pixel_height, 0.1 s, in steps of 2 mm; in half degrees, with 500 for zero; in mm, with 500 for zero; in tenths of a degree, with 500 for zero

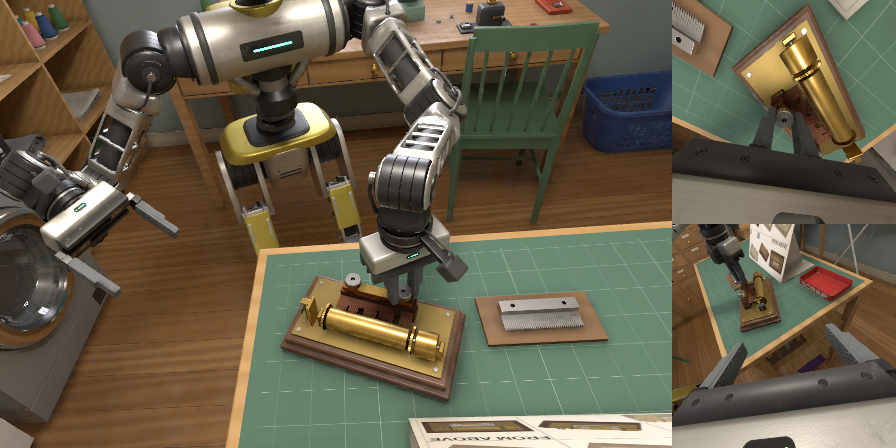R -328 435 404, 78 50 -38, -44 0 -90, 110. L 50 519 377, 0 100 0, -93 0 -37, 23. Base. Camera 1413, -7 70 71, 100 10 0

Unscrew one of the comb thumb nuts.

R142257489 L402291447500442500491 B500500500
